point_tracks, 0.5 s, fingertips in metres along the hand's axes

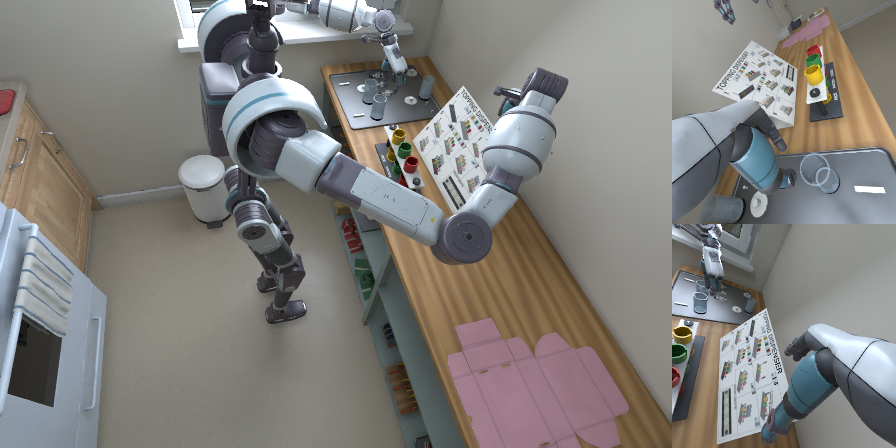R 520 -306 1200, -6 56 82, 34 -77 55, 119, tips 21 -14 152, 30 130 154, 6 130 155. L 234 -581 1628, -6 56 83, -66 -65 39, 20, tips 22 -28 153, 23 -83 154, 9 -54 92. Base. Camera 2012, 7 -56 -83
0: (518.6, 92.9, 1.101)
1: (498.9, 139.5, 1.162)
2: (503.3, 111.7, 1.238)
3 thumb: (0.021, -0.014, 0.152)
4 index: (0.030, 0.130, 0.154)
5 middle: (0.006, 0.130, 0.155)
10: (395.5, 60.3, 1.529)
11: (386.7, 83.7, 1.636)
12: (393.5, 88.5, 1.620)
13 thumb: (0.022, -0.028, 0.153)
14 index: (0.023, -0.083, 0.154)
15 middle: (0.009, -0.054, 0.092)
base: (0.000, 0.000, 0.000)

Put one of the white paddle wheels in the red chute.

0: (518.8, 92.7, 1.101)
1: (499.1, 139.4, 1.161)
2: (503.4, 111.5, 1.238)
10: (389.0, 53.6, 1.623)
11: (382.2, 75.8, 1.732)
12: (386.1, 80.6, 1.714)
13 thumb: (0.022, -0.033, 0.153)
14 index: (0.023, -0.081, 0.154)
15 middle: (0.008, -0.055, 0.092)
